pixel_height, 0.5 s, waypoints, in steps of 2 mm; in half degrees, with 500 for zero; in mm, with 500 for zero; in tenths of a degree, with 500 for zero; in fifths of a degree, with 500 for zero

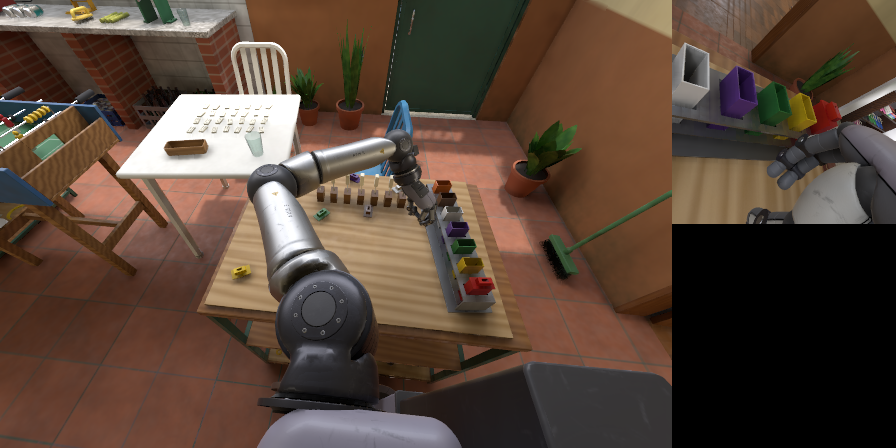R 216 511 423, 1 100 0, 70 -1 -71, 26, tips 13 20 104, 20 58 105, 5 59 106, -8 34 55. Base. Head -85 52. Camera 1418, 0 79 61, 100 0 0

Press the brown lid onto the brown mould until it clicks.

R370199428500430502501t500500500i500500500m500500500r500500500
